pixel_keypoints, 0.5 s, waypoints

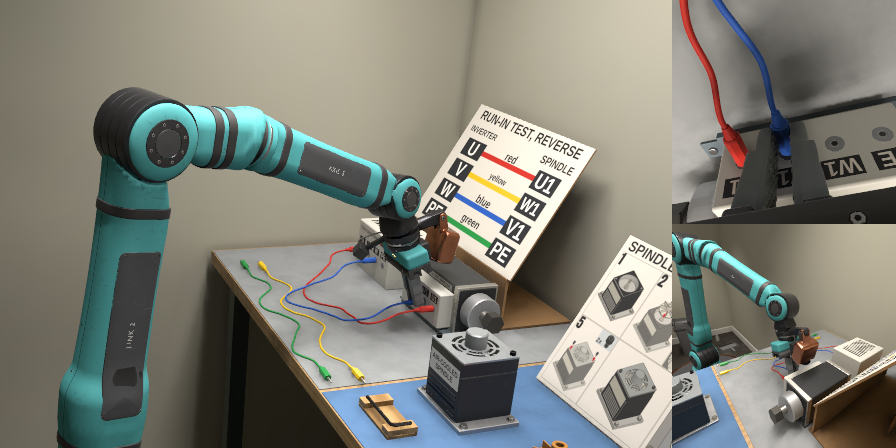R 156 145 1790, 22 88 42, -38 -32 87, 11. Camera 1538, 8 -95 -31

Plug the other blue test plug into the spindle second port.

R572529503587611506581605500
